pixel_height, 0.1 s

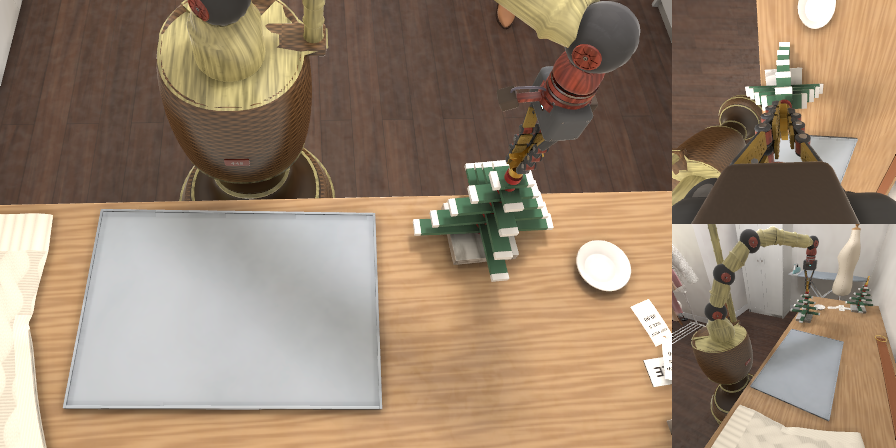R 336 794 499, 0 100 0, 11 0 -99, 9. Base. Camera 1080, 3 90 43, 100 -4 0

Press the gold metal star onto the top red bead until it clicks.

R523160282500500500492 B500500500
